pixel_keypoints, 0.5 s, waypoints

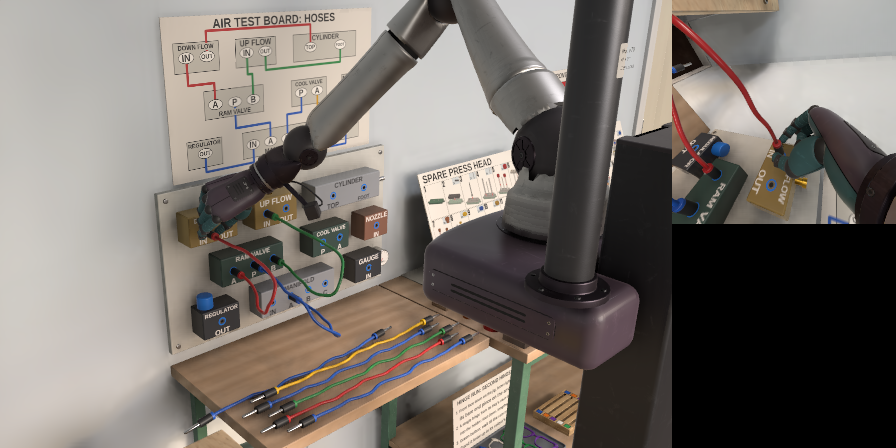R -227 14 1251, -49 51 71, -70 25 -67, 9, tips 16 30 124, 16 64 126, 6 44 65, -10 42 58, -22 41 53. Base. Camera 1604, 0 -94 -35

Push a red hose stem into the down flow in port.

R401466491385511497369517495t499499501i500500500m500500507r500499507l500499505 B500500500
